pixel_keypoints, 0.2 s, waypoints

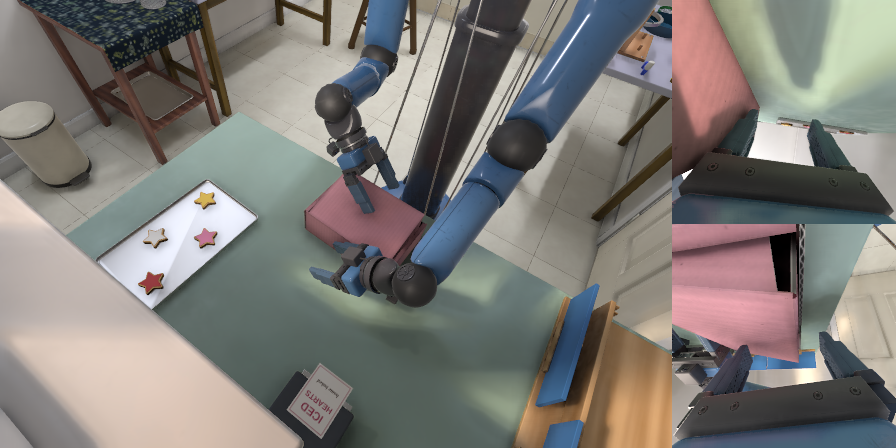R 99 -64 797, 47 82 32, 61 -56 56, 94. L -17 79 767, -67 -11 73, -62 63 -47, 70. Base. Camera 722, 5 -56 -83

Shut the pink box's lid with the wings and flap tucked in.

R521388516531478517557439515 L532570500 B500500500
